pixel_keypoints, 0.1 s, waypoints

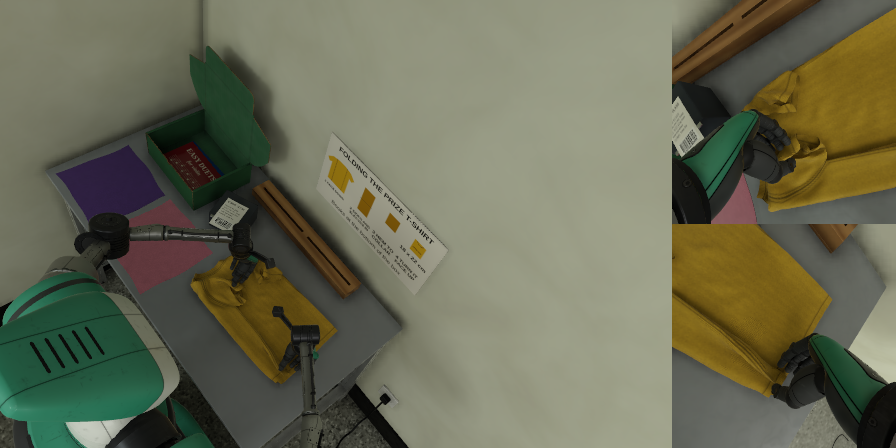R -140 397 1522, -53 74 42, 48 -15 86, 26, tips 15 27 125, 21 67 125, 4 67 125, -13 68 122, -27 70 109. L -295 171 1620, -46 79 41, -35 26 -90, 20, tips 15 -29 124, 21 -64 125, 4 -64 125, -12 -65 122, -27 -67 109. Base. Camera 1534, 19 -53 -82

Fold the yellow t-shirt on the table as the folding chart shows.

R477661495451706498463695502t500498500i500501500m500501500r500502500l500502500 L422529494402577496410569500t500502500i500498500m500498500r500498500l500497500 B500501500
